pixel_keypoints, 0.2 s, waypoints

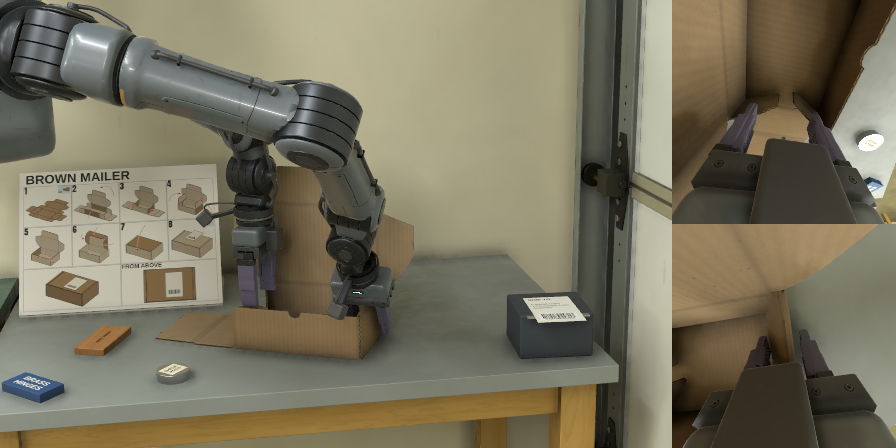R 59 169 1773, 17 70 69, 96 5 -28, 44. L -134 116 1801, 4 96 27, -31 27 -91, 74. Base. Camera 1471, -3 -97 -26

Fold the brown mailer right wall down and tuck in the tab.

R525577500530645497543647503 L417510501410623501431594503 B500500500
